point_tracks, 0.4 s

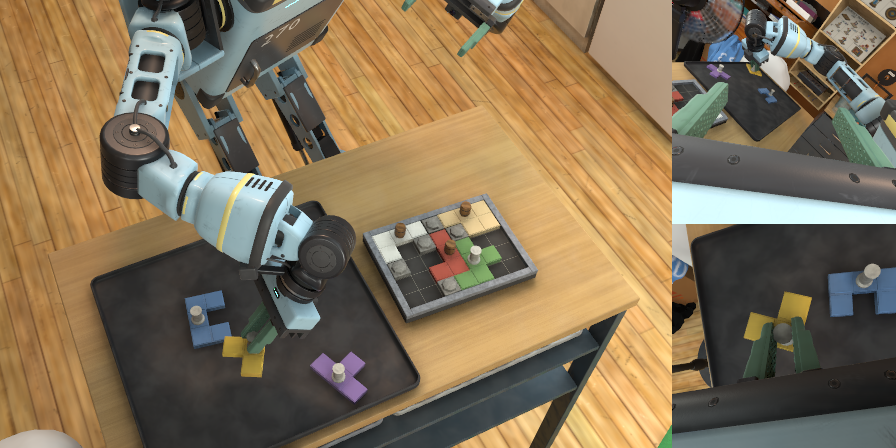R -125 174 1212, -54 68 49, -40 -72 56, 17. L 168 -330 1338, -59 68 -44, -77 -64 4, 110. Base. Camera 1984, 0 -61 -79
0: (293.5, 286.8, 1.153)
1: (256.5, 347.9, 1.202)
2: (248.1, 328.1, 1.222)
10: (472.7, -14.8, 1.390)
11: (405.7, 0.2, 1.340)
12: (465.8, 49.5, 1.335)
base: (0.000, 0.000, 0.000)

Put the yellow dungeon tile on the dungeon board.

0: (296.6, 281.9, 1.158)
1: (260.2, 341.9, 1.207)
2: (254.3, 331.6, 1.218)
10: (472.7, -14.9, 1.390)
11: (405.7, 0.1, 1.340)
12: (465.8, 49.4, 1.335)
